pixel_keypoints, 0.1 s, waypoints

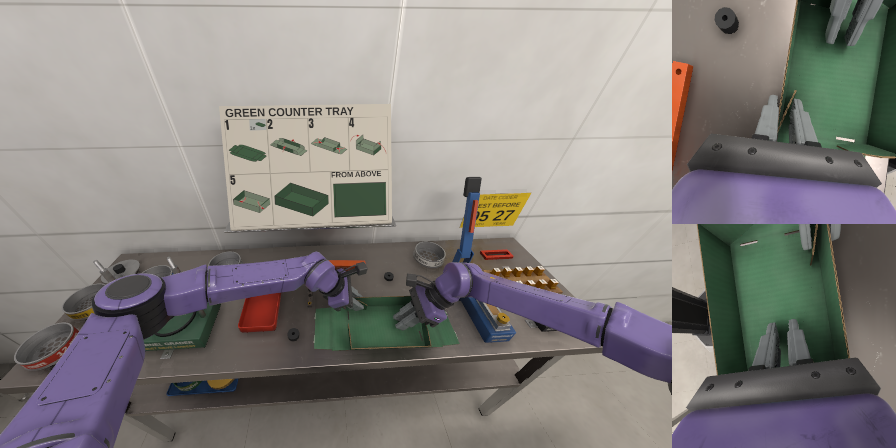R 181 271 653, -56 67 48, -4 -60 80, 16. L 62 230 692, 54 56 63, 4 73 -68, 20. Base. Camera 628, 0 -80 -60

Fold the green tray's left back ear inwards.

R595614512564656512561637511 L497587493520620498519604490 B500500500
